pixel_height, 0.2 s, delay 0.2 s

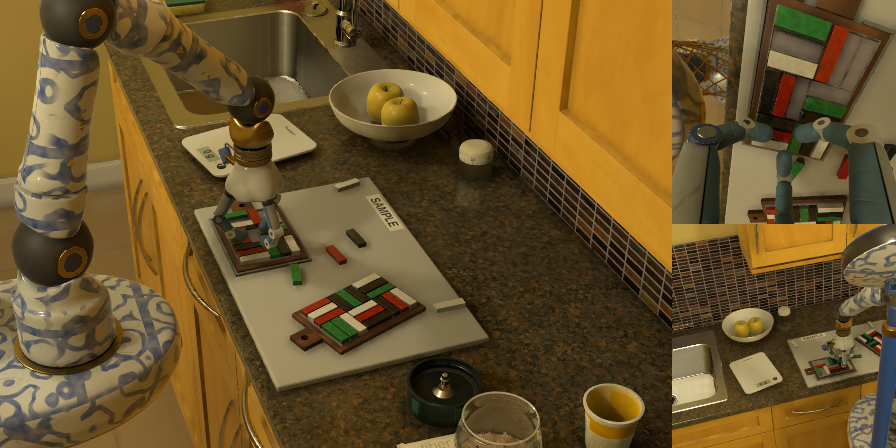R -135 1011 1521, 0 100 0, 100 0 8, 28, tips 0 -22 133, 19 11 132, -19 11 133. Base. Camera 1056, 0 54 84, 100 1 0

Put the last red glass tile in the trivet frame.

R277237044500534499500t500501500i500500500m500500500 B500500500
